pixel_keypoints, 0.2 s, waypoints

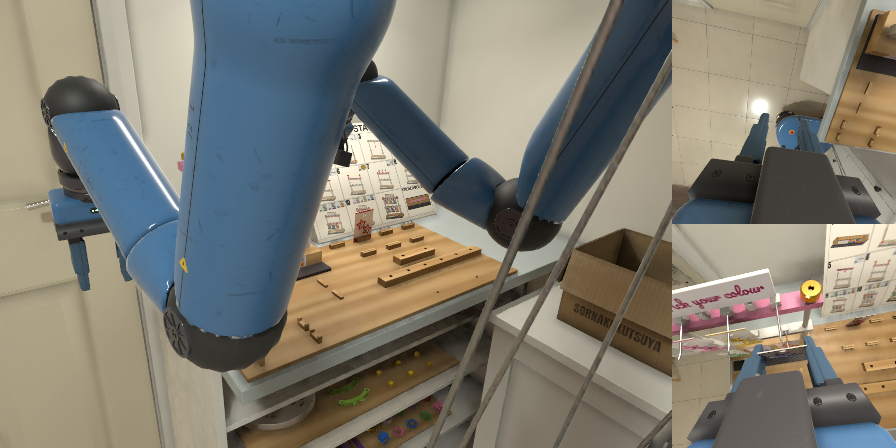R -64 -121 879, -40 46 79, 83 -19 53, 55. L -314 67 628, -10 89 45, 82 -18 54, 42. Base. Camera 483, 2 -93 -37

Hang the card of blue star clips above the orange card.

R488342507450406509478401502 L259452500 B500500500
